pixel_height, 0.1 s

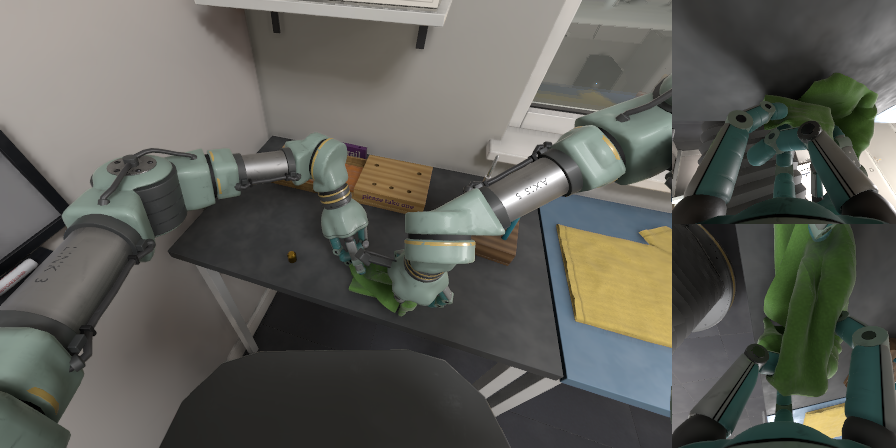R 134 507 284, 4 98 21, 75 -17 64, 63, tips 0 28 103, 39 22 147, -39 22 147. L 50 523 361, 31 88 -36, 80 -4 60, 14, tips 0 -28 102, 6 -1 145, -9 -5 147. Base. Head -1 47. Camera 565, 0 74 68, 100 0 0

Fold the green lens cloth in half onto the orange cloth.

R411298055496498496501t500500499i500500500m500500500 L362273026501498500486t500500499i498498500m506502498
